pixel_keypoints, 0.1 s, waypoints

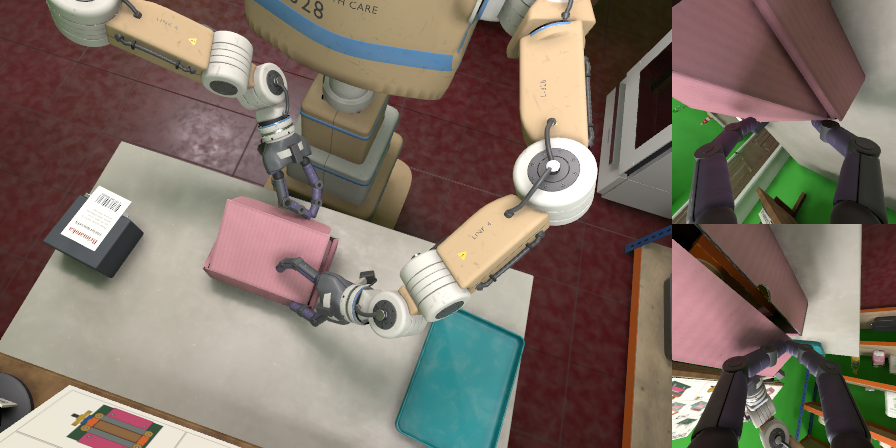R -52 -23 794, 31 87 39, 75 -48 46, 0, tips 0 -4 145, 0 6 147. L -83 115 761, -73 -5 68, 26 90 35, 64, tips 0 41 146, 0 -40 147. Base. Camera 854, 6 -36 -93

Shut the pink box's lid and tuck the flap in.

R448399501466493502477483500t500500499i500494497 L501607502460622502446558505t500499500i500500500 B500500500
